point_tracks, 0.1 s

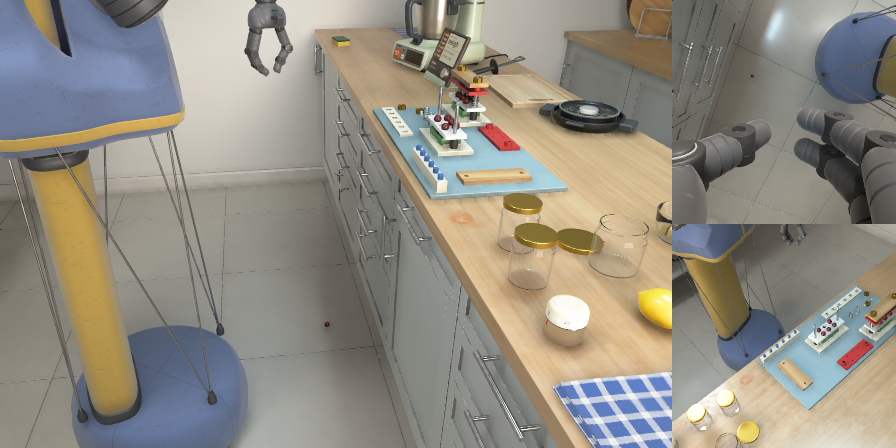R -192 -459 1678, 1 88 48, -87 24 -43, 20, tips 0 -22 176, 15 20 178, -15 20 178. Base. Camera 1518, 0 -87 -48
0: (266.4, 22.7, 1.621)
1: (275.3, 64.8, 1.687)
2: (262.7, 66.6, 1.670)
3: (0.000, -0.022, 0.176)
4: (0.015, 0.020, 0.178)
5: (-0.015, 0.020, 0.178)
base: (0.000, 0.000, 0.000)

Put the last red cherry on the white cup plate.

0: (266.8, 23.0, 1.621)
1: (275.6, 65.1, 1.687)
2: (263.1, 66.8, 1.670)
base: (-0.026, 0.044, 0.000)
